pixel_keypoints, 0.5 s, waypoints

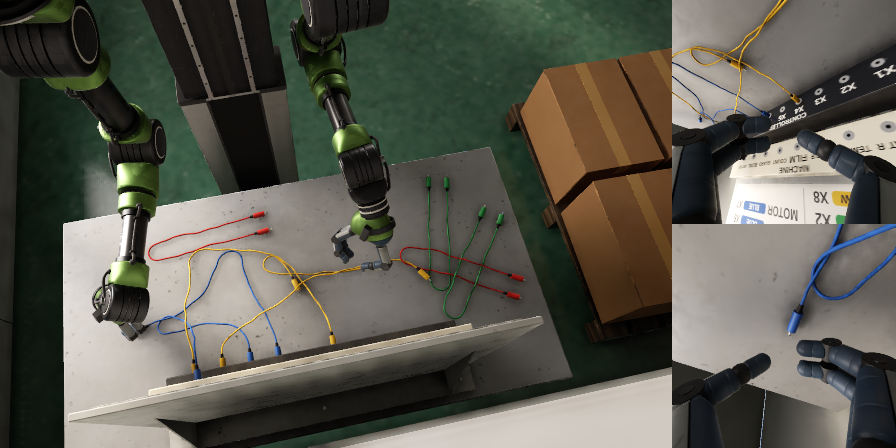R -504 239 1244, -14 54 83, 78 58 -25, 25, tips 0 -22 130, 12 21 130, -12 20 130. L 41 88 1140, -30 73 61, 83 52 -22, 25, tips 0 22 129, 12 -20 130, -12 -20 130. Base. Camera 2153, 0 -38 -93

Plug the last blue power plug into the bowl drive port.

R298628534300640536308668530t500500500i500501500m500500500 L536499500525566501510552499t500501500i500499500m500500500 B500500500
